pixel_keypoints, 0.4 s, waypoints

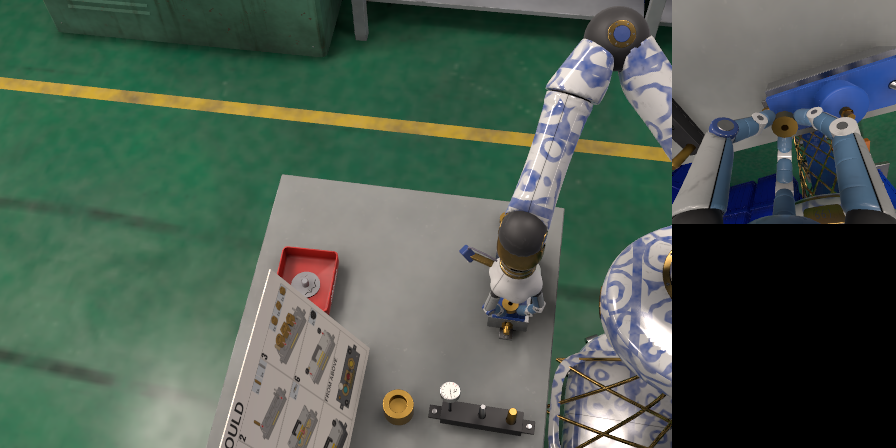R 312 144 1624, 9 52 85, 86 -47 19, 24, tips 0 -20 147, 19 11 146, -16 10 147. Base. Camera 1558, -9 -52 -85

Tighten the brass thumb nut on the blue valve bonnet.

R677571500664616505680623495t500508497i489495495m509493495 B500500500
